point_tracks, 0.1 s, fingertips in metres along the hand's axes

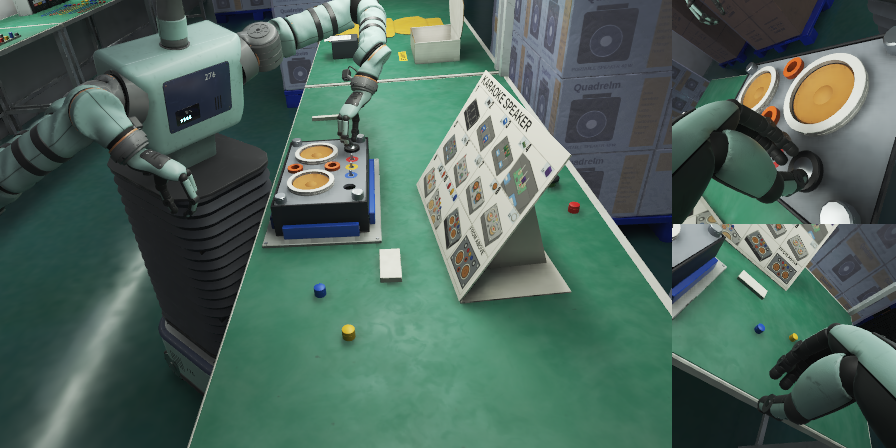R -265 -27 878, 9 84 54, 95 8 -29, 17, tips 13 24 105, 18 54 106, 3 54 106. L 36 -203 1233, 8 84 53, 55 -48 68, 15, tips 13 -26 103, 18 -53 105, 3 -54 105. Base. Camera 612, -9 -83 -54
0: (161.0, 142.7, 0.813)
1: (171.0, 206.3, 0.883)
2: (190.0, 207.8, 0.872)
3 thumb: (0.013, 0.024, 0.105)
4 index: (0.018, 0.054, 0.106)
5 middle: (0.003, 0.054, 0.106)
10: (346.3, 90.2, 1.169)
11: (353.6, 136.3, 1.244)
12: (346.0, 141.7, 1.221)
13 thumb: (0.013, -0.026, 0.103)
14 index: (0.018, -0.053, 0.105)
15 middle: (0.003, -0.054, 0.105)
base: (0.000, 0.000, 0.000)

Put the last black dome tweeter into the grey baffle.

0: (160.6, 142.6, 0.813)
1: (170.6, 206.2, 0.883)
2: (189.7, 207.7, 0.872)
10: (345.9, 89.5, 1.168)
11: (353.8, 135.3, 1.246)
12: (344.9, 141.6, 1.218)
13 thumb: (0.013, -0.023, 0.104)
14 index: (0.018, -0.056, 0.106)
15 middle: (0.003, -0.057, 0.105)
